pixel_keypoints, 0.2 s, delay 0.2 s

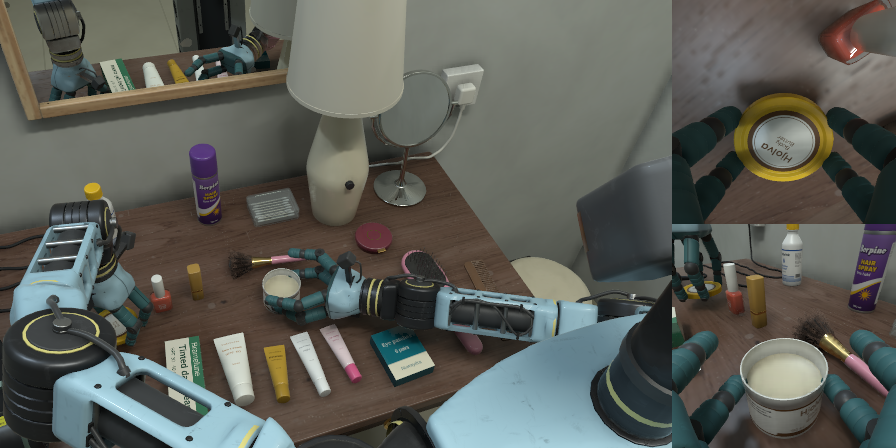R -82 99 1036, -95 -12 28, 28 -68 68, 89, tips 19 -53 131, 19 53 131, -19 36 133, -19 -36 133. L -347 156 979, -6 69 72, 96 25 -16, 56, tips 19 36 130, 19 -36 131, -19 -36 131, -19 36 131. Camera 868, 6 -69 -72

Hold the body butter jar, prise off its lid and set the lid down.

R519604501438627499461551503t500500500i500500500m500466491r500534491 L266587514299664515265648512t500488499i500520496m500521496r500480496
